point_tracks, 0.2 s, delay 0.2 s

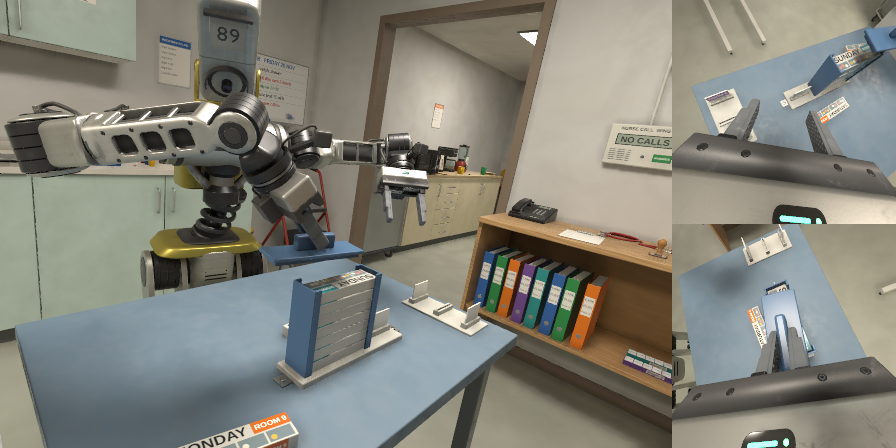R -31 23 581, 43 71 56, 57 27 -78, 13. L 156 -14 832, 0 87 -49, -98 -9 -15, 66. Base. Camera 1232, 13 -96 -24
0: (275.7, 177.8, 0.514)
1: (309.9, 234.6, 0.594)
2: (321.1, 241.1, 0.568)
10: (400.2, 173.4, 0.891)
11: (386.3, 215.0, 0.825)
12: (423.0, 218.5, 0.838)
base: (0.000, 0.000, 0.000)

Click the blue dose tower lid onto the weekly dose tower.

0: (302.5, 198.5, 0.522)
1: (329.0, 250.9, 0.605)
2: (337.7, 254.8, 0.591)
10: (400.2, 173.4, 0.891)
11: (386.2, 215.0, 0.825)
12: (423.0, 218.5, 0.838)
